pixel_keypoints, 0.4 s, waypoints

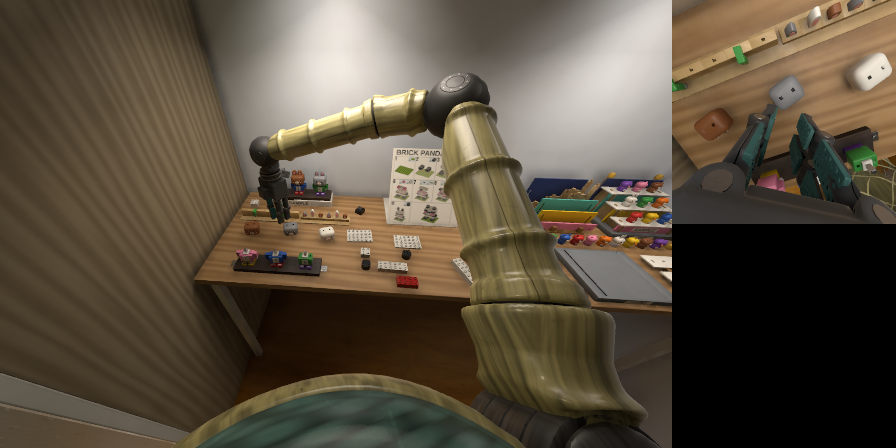R -198 -34 797, 2 75 66, 75 43 -51, 28. Base. Head -16 41. Camera 1376, 0 -75 -66

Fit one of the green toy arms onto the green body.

R438431606438471584450472609 B500500501 E501500
